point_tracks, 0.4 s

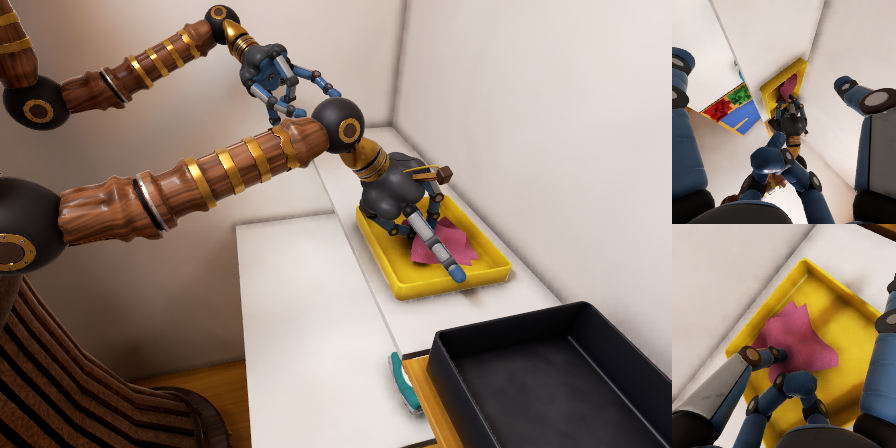R 174 3 725, 61 53 59, -76 60 24, 0, tips 0 -7 177, 153 0 150, 0 13 180, 26 0 114. L -71 -250 826, 67 73 -13, 68 -53 52, 91, tips 0 101 179, 139 0 161, 0 -9 179, 26 0 113. Camera 1615, 3 -81 -59
0: (392.8, 188.3, 0.654)
1: (429.2, 221.2, 0.723)
2: (420.6, 227.5, 0.728)
3: (0.000, -0.007, 0.177)
4: (0.153, 0.000, 0.150)
5: (0.000, 0.013, 0.180)
6: (0.026, 0.000, 0.114)
10: (267.3, 72.1, 0.842)
11: (320.1, 100.1, 0.855)
12: (283.8, 118.7, 0.797)
13: (0.000, 0.101, 0.179)
14: (0.139, 0.000, 0.161)
15: (0.000, -0.009, 0.179)
16: (0.026, 0.000, 0.113)

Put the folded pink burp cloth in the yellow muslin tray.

0: (396.5, 189.8, 0.659)
1: (426.3, 227.3, 0.731)
2: (417.4, 232.8, 0.735)
3: (0.000, -0.003, 0.175)
5: (0.000, 0.009, 0.178)
6: (0.025, 0.000, 0.114)
10: (267.3, 72.1, 0.842)
11: (320.2, 100.1, 0.855)
12: (283.7, 118.7, 0.797)
14: (0.140, 0.000, 0.160)
15: (0.000, -0.010, 0.179)
16: (0.025, 0.000, 0.113)
